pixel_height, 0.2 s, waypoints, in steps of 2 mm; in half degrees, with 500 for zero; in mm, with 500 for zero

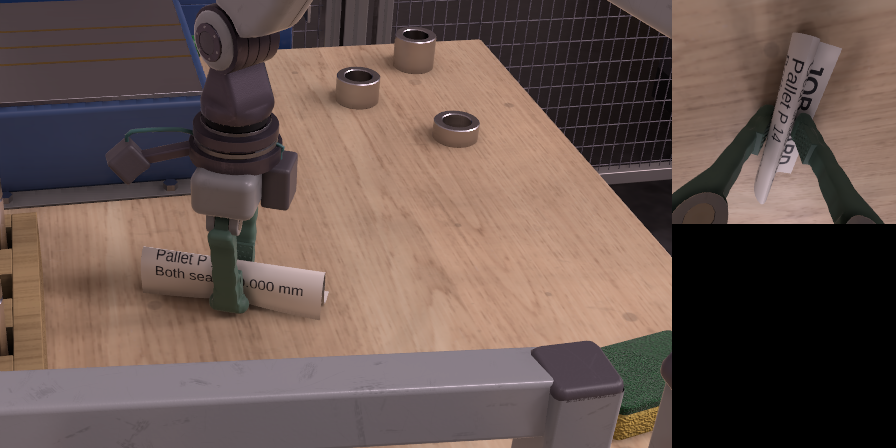R -54 528 741, 0 100 1, 18 -1 98, 18. Camera 1443, 3 53 85, 100 -5 0

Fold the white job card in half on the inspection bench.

R233282458499500500497
